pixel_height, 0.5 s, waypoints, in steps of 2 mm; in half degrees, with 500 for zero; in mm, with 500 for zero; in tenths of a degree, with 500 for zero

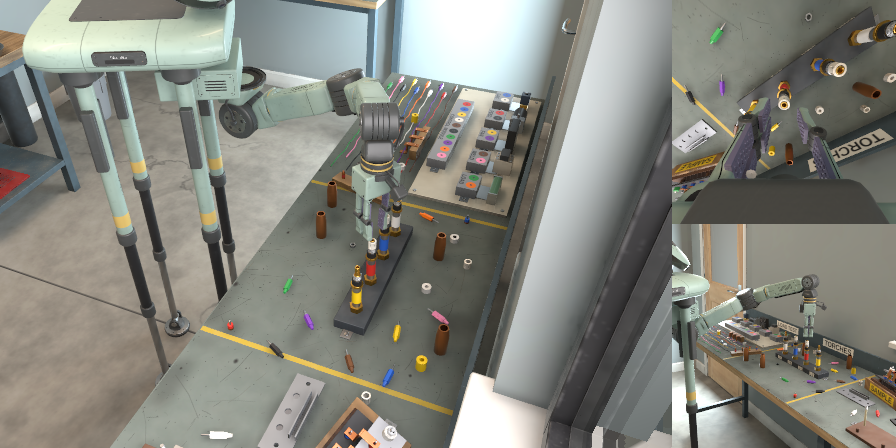R 79 810 963, 0 100 0, 83 0 55, 34. Base. Camera 1854, 0 64 77, 100 0 0

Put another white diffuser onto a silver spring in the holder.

R372224522500500500500 B497487500
